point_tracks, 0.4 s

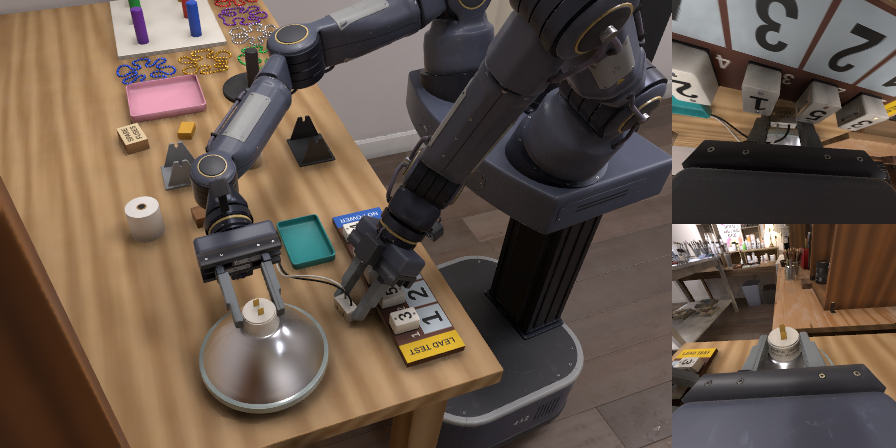R -101 113 759, 36 79 -50, -93 24 -28, 44. L 24 117 876, -50 81 31, 53 57 -63, 37. Camera 697, 1 -74 -67
0: (232.4, 236.2, 0.819)
1: (280.6, 302.9, 0.767)
2: (233.0, 316.9, 0.750)
10: (393.4, 237.1, 0.839)
11: (361.3, 313.6, 0.858)
12: (340.6, 288.6, 0.894)

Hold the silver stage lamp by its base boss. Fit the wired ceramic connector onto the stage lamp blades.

0: (232.4, 236.3, 0.819)
1: (277.0, 304.1, 0.766)
2: (237.0, 315.9, 0.751)
10: (402.9, 212.6, 0.811)
11: (358.9, 287.5, 0.824)
12: (341.9, 266.1, 0.854)
